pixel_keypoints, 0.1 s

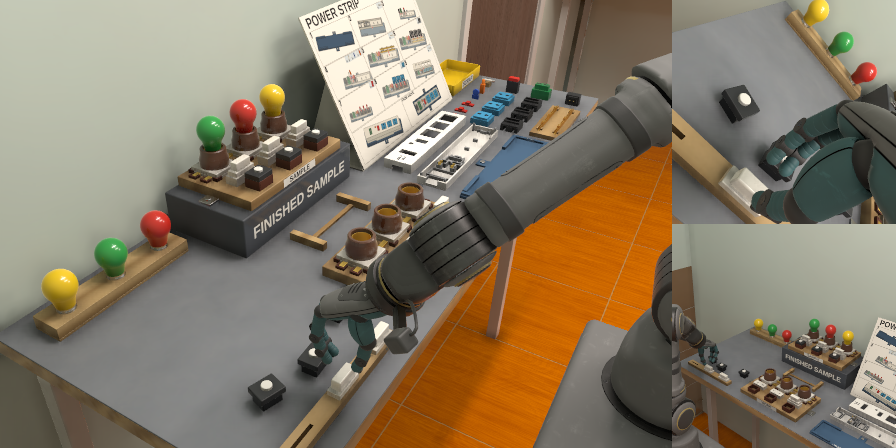R 8 151 721, 0 84 55, -85 -29 44, 22, tips 13 22 105, 20 57 105, 6 57 105. Base. Camera 578, 0 -84 -54

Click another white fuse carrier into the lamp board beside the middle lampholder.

R507575499520710500493691497t500500500m500499500 B500500500
